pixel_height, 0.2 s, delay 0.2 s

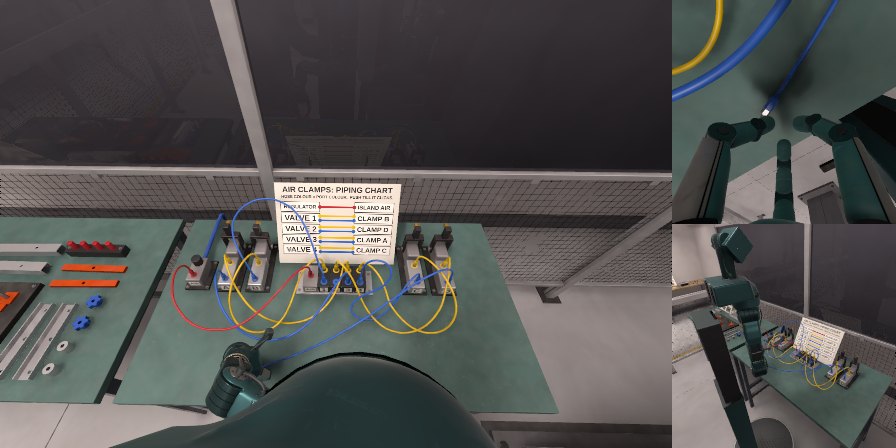R -224 813 139, 0 100 0, 37 0 -93, 26, tips 0 -21 152, 18 11 153, -19 11 152. Base. Head 13 51. Camera 869, 0 78 63, 100 0 0

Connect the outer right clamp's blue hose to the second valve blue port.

R248378056483532504501t500500500i500500500m500500500 E500500
